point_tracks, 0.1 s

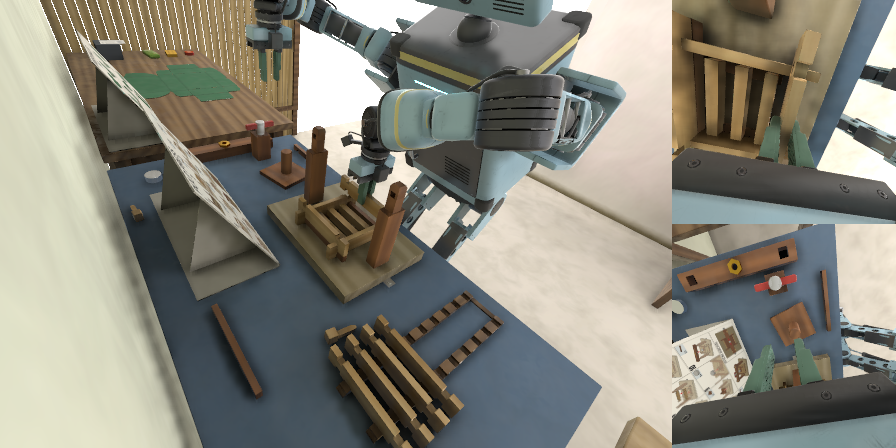R -187 -422 874, -12 76 64, 80 -31 51, 28. L 76 -69 815, -12 76 64, 80 -31 52, 11. Base. Camera 567, 11 -75 -65
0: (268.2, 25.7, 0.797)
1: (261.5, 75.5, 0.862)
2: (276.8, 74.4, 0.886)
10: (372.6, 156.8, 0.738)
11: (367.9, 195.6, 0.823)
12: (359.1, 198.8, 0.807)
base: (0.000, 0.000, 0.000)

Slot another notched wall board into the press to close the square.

0: (268.3, 25.7, 0.797)
1: (261.5, 75.5, 0.862)
2: (276.8, 74.4, 0.886)
10: (373.1, 157.2, 0.737)
11: (366.9, 196.6, 0.820)
12: (361.2, 198.6, 0.809)
